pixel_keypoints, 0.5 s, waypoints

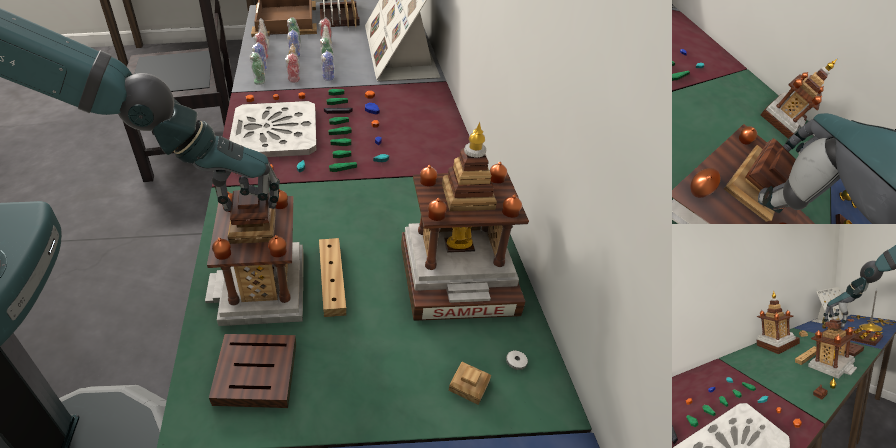R -140 -35 895, 3 70 71, 100 -5 1, 38, tips 15 10 124, 16 80 125, 6 45 63. Base. Camera 766, -4 -75 -66

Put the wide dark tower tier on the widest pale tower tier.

R403383505400471504426470505t501514499i501486499m500500500 B500500500
